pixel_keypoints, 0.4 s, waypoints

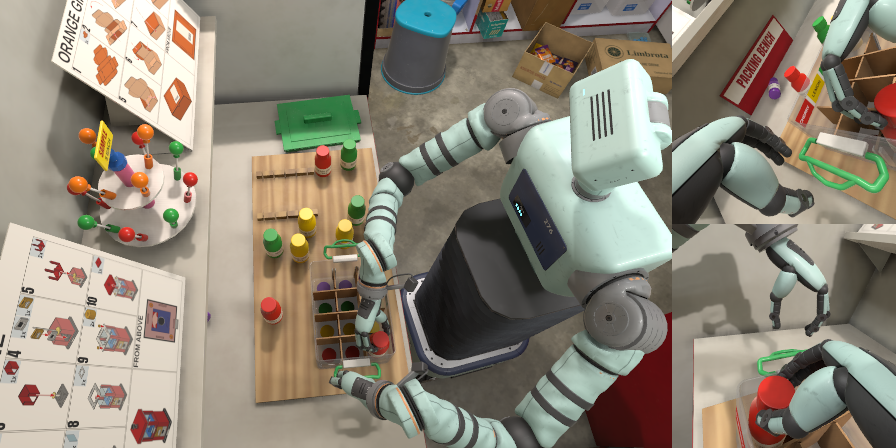R 95 255 953, 39 70 60, -66 66 -34, 30, tips 14 17 104, 18 59 105, 4 59 105. L 38 336 890, -2 44 90, 92 36 -16, 40, tips 13 -13 105, 17 -66 105, 4 -66 105. Base. Camera 1109, 1 -44 -90

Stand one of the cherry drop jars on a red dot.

R522630531546666526536684532t501511498i500494499m500496499 L521731500532751499503731500t499500500i500500500m500500500 B500500500
